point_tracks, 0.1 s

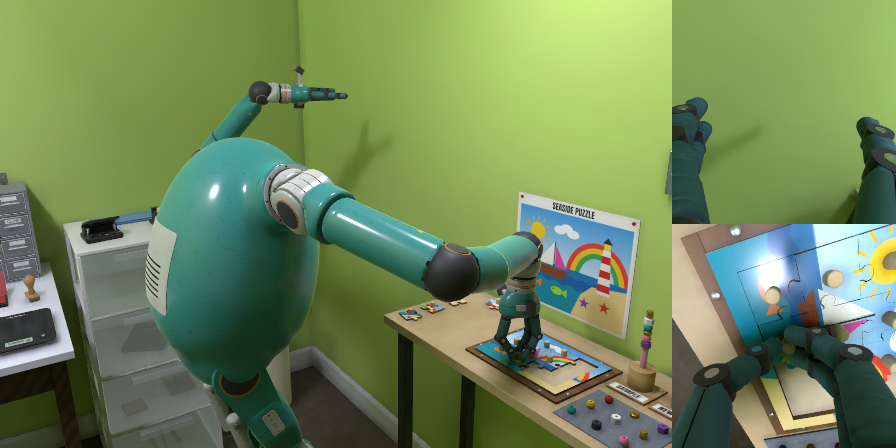R 388 275 1222, 3 96 28, 95 -11 29, 2, tips 0 -9 145, 12 8 147, -12 10 147. L 1 -398 1753, 97 -3 26, 26 24 -94, 126, tips 0 75 145, 12 -74 147, -12 -74 147. Base. Camera 650, -3 -96 -28
0: (518.9, 299.3, 1.189)
1: (510.9, 351.6, 1.219)
2: (519.6, 349.9, 1.225)
3: (0.000, -0.009, 0.145)
4: (0.012, 0.008, 0.147)
5: (-0.012, 0.010, 0.147)
10: (297.1, 93.2, 1.722)
11: (341.7, 95.0, 1.685)
12: (329.5, 93.4, 1.821)
13: (0.000, 0.075, 0.145)
14: (0.012, -0.074, 0.147)
15: (-0.012, -0.074, 0.147)
base: (0.000, 0.000, 0.000)

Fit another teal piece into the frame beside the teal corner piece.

0: (518.8, 299.6, 1.189)
1: (509.3, 352.2, 1.218)
2: (521.3, 349.8, 1.226)
3: (0.000, -0.015, 0.145)
4: (0.012, 0.013, 0.147)
5: (-0.012, 0.014, 0.147)
10: (297.1, 93.1, 1.722)
11: (341.7, 94.9, 1.684)
12: (329.5, 93.3, 1.821)
